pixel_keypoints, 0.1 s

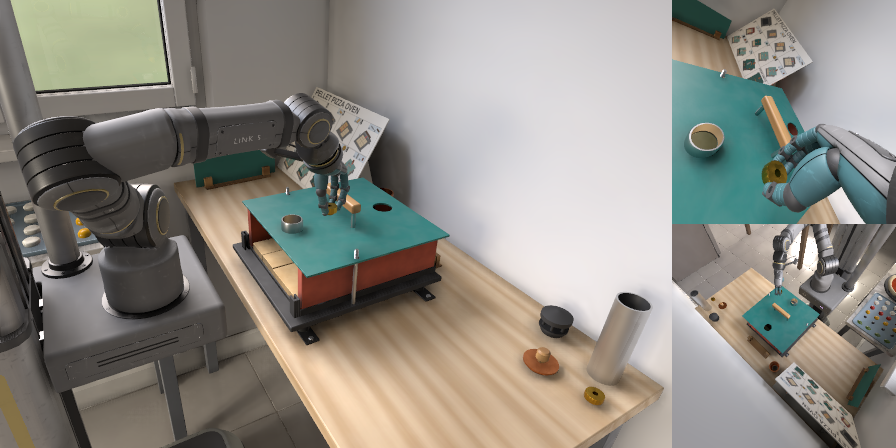R -10 -33 851, -4 87 48, 50 -40 77, 20, tips 13 22 104, 19 55 105, 4 54 105. Base. Camera 601, 4 -88 -48

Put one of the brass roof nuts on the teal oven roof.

R521409463514508470519499459t503521493i498484495m500495498 B500500500
